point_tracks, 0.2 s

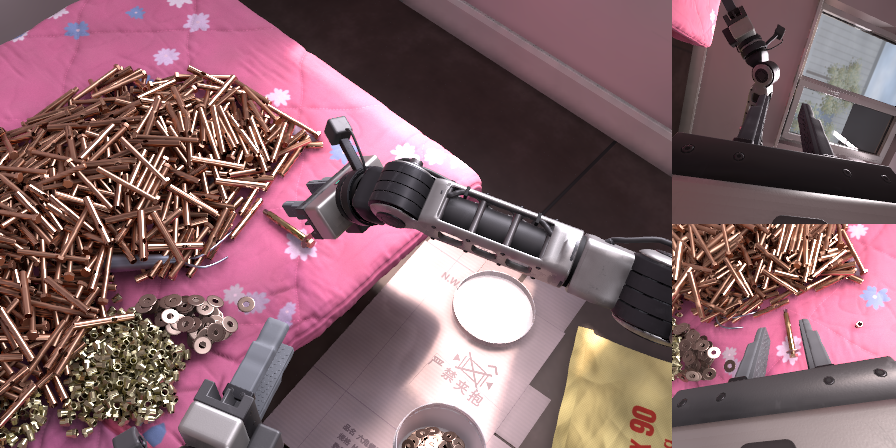R -42 -34 1061, -55 -1 83, 66 -61 43, 36. L -55 111 741, 40 -75 52, -5 -59 -81, 36. Camera 972, 3 -56 -83
0: (355.5, 195.5, 0.961)
1: (288.8, 210.3, 1.049)
2: (317.6, 185.0, 1.074)
10: (212.6, 462.5, 0.679)
11: (272.0, 329.5, 0.719)
12: (278.6, 357.8, 0.764)

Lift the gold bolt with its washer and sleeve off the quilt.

0: (354.6, 205.7, 0.979)
1: (289.1, 219.4, 1.067)
2: (317.4, 194.4, 1.091)
10: (215.0, 470.0, 0.696)
11: (272.8, 339.8, 0.736)
12: (279.2, 366.9, 0.781)
